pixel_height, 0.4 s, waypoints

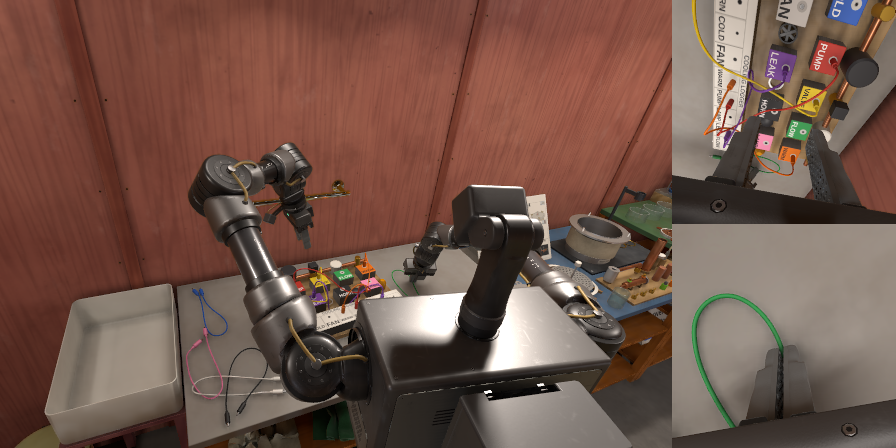R 365 906 1141, -1 91 41, 100 0 3, 2. L -52 622 937, 22 97 12, -47 0 88, 40. Camera 922, 4 51 86, 100 -7 0

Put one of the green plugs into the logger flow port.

R413277020499501500498 L302240300501500499500
